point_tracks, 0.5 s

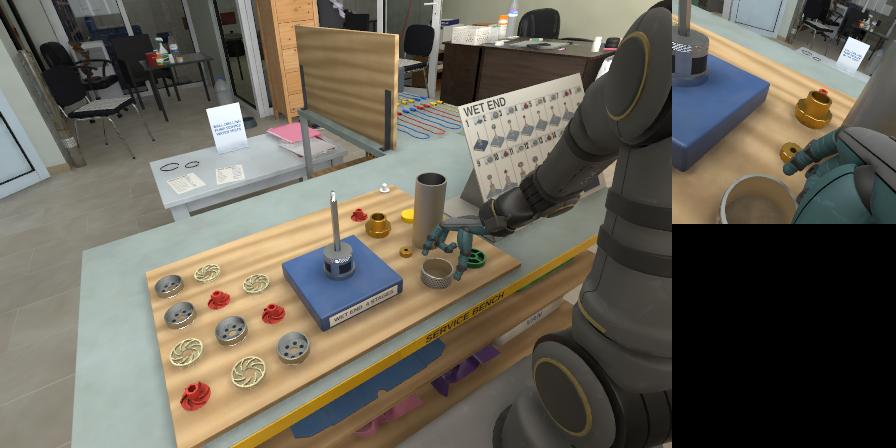R 197 70 664, -30 89 34, -50 -45 74, 48, tips 13 -2 104, 13 81 105, 5 36 63. Base. Camera 1273, -7 -83 -56
0: (467.9, 202.3, 0.623)
1: (454.0, 270.8, 0.639)
2: (427.7, 251.4, 0.690)
3: (0.013, -0.002, 0.104)
4: (0.013, 0.081, 0.105)
5: (0.005, 0.036, 0.063)
base: (0.000, 0.000, 0.000)

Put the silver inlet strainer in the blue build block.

0: (463.7, 209.0, 0.629)
1: (449.5, 276.3, 0.646)
2: (424.8, 257.4, 0.694)
3: (0.013, 0.001, 0.104)
4: (0.013, 0.077, 0.105)
